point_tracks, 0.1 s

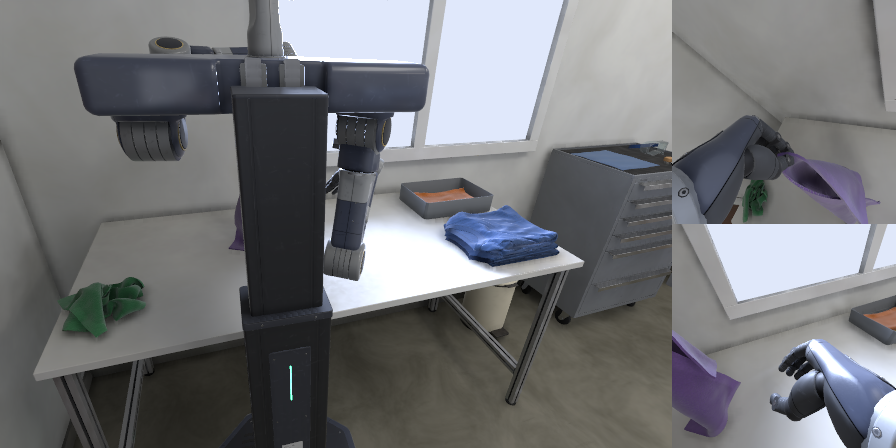R -32 -115 1221, -69 53 49, 27 -43 86, 36, tips 15 23 124, 21 73 125, 4 74 125, -12 75 122, -28 77 109. L -270 -324 1172, -16 86 49, 92 31 -25, 0, tips 18 -45 124, 22 -54 127, 3 -48 126, -12 -47 121, -28 -49 109. Base. Camera 1491, 4 -89 -46
0: (351.1, 166.2, 1.162)
1: (322.8, 191.3, 1.197)
2: (327.8, 185.4, 1.245)
3: (0.015, 0.023, 0.124)
4: (0.021, 0.073, 0.125)
5: (0.004, 0.074, 0.125)
6: (-0.012, 0.075, 0.122)
7: (-0.028, 0.077, 0.109)
10: (251.6, 81.5, 1.113)
11: (252.7, 121.8, 1.170)
12: (247.2, 120.3, 1.175)
13: (0.018, -0.045, 0.124)
14: (0.022, -0.054, 0.127)
15: (0.003, -0.048, 0.126)
16: (-0.012, -0.047, 0.121)
17: (-0.028, -0.049, 0.109)
base: (0.000, 0.000, 0.000)

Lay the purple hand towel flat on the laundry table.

0: (345.3, 166.1, 1.152)
1: (316.3, 190.4, 1.190)
2: (322.8, 184.1, 1.240)
3: (0.015, 0.020, 0.124)
4: (0.021, 0.074, 0.125)
5: (0.004, 0.074, 0.126)
6: (-0.012, 0.074, 0.122)
10: (251.5, 81.5, 1.113)
11: (252.6, 121.8, 1.169)
12: (247.0, 120.2, 1.174)
13: (0.021, -0.085, 0.098)
14: (0.018, -0.026, 0.112)
15: (0.005, -0.034, 0.118)
